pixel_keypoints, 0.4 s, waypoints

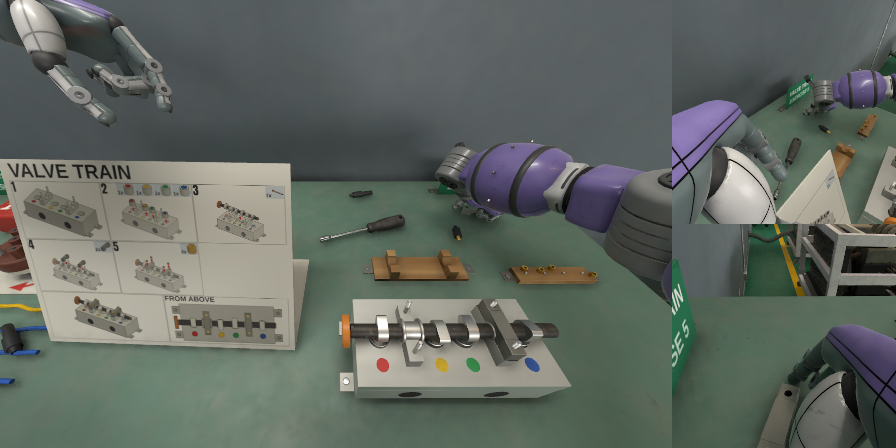R 393 -39 626, 18 33 93, 93 25 -27, 63, tips 15 -6 124, 15 100 125, 6 43 74, -10 40 66. L -224 -131 249, 49 85 22, -64 52 -57, 25, tips 15 -19 125, 15 -75 125, 6 -43 74, -10 -40 66. Base. Head 0 42. Camera 412, 0 -74 -67

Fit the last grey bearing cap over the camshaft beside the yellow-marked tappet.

R659448500626474496651482504t500513500i500488500m500500500r500500499 L216151500277328505319317495t500500500i500500500m500500500r500500500 B500500500 E500500
